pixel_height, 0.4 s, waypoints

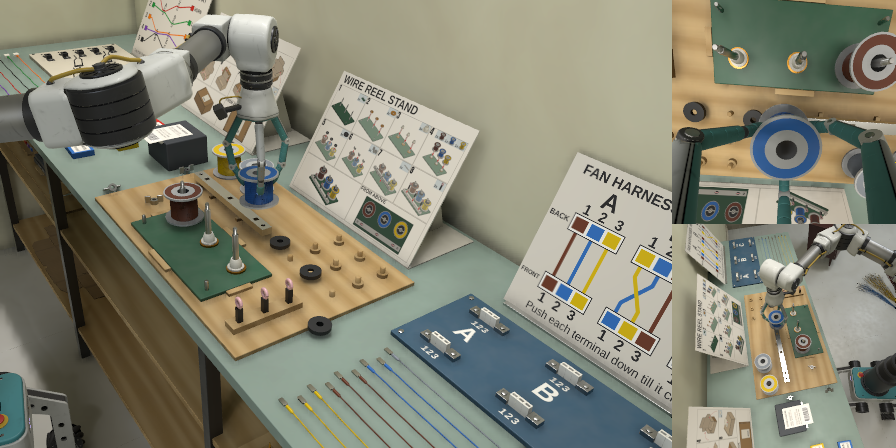R -123 616 1207, 1 100 1, -19 -1 98, 50, tips 0 -30 197, 28 17 199, -28 16 198. Base. Camera 747, 2 50 86, 100 -5 0

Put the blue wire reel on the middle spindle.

R209172173500500501485t500515497i475485492m524488492 B500500500
